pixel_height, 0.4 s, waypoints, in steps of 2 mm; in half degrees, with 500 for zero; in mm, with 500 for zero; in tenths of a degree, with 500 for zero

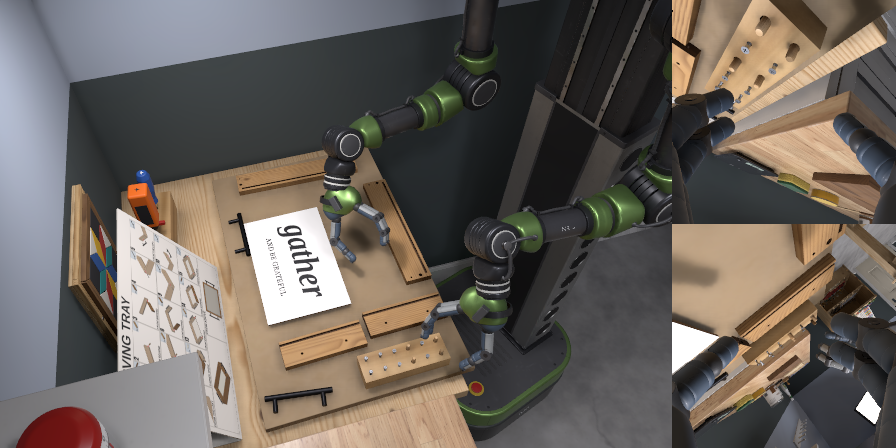R 43 993 757, 48 57 -67, 83 -55 14, 68, tips 0 -43 145, 12 42 147, -12 42 147. L 188 989 511, -53 81 -25, 72 27 -64, 73, tips 0 46 145, 12 -44 146, -12 -45 147. Base. Camera 1951, -2 77 64, 100 3 0

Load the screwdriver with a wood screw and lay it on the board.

R338239484481537461501t500500500i500500500m500501500 L446346481t500500500i500500500m500500500 B500500500
